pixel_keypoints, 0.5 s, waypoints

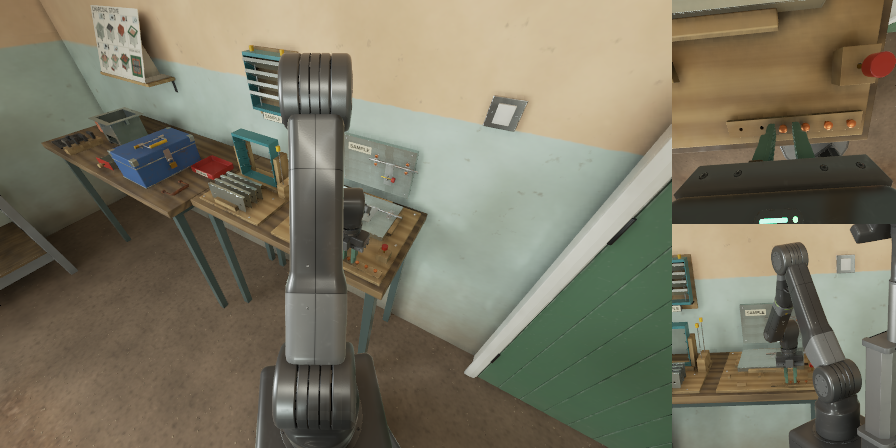R 42 106 878, 0 73 68, 85 35 -39, 23. Base. Camera 698, 0 -74 -68

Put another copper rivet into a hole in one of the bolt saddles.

R513506495509543490515547500 B500500500
